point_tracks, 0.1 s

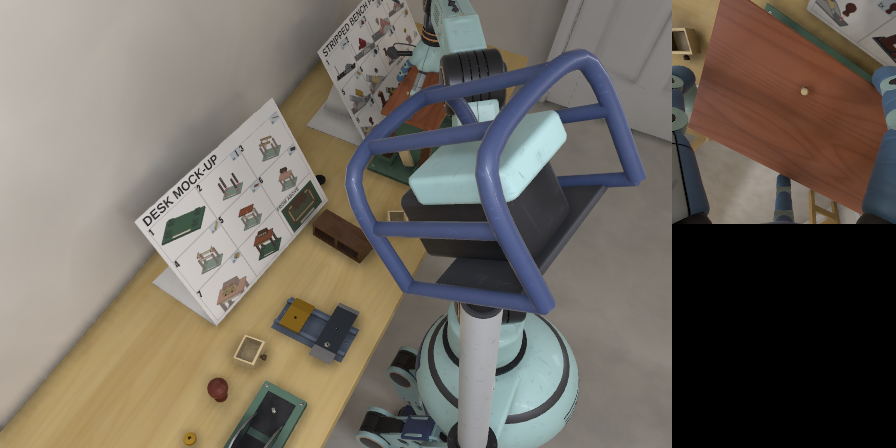R 208 -305 1432, -6 69 72, 46 -62 63, 142, tips 0 -90 141, 78 45 142, -78 44 142. Base. Camera 1167, 1 -59 -80
0: (430.6, 51.2, 1.346)
1: (408.6, 113.0, 1.381)
2: (433.7, 80.4, 1.483)
3: (0.000, -0.090, 0.141)
4: (0.078, 0.045, 0.142)
5: (-0.078, 0.044, 0.142)
base: (0.000, 0.000, 0.000)

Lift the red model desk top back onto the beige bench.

0: (430.7, 50.9, 1.346)
1: (408.8, 112.6, 1.381)
2: (433.9, 80.1, 1.484)
3: (0.000, -0.087, 0.144)
4: (0.079, 0.045, 0.141)
5: (-0.079, 0.045, 0.142)
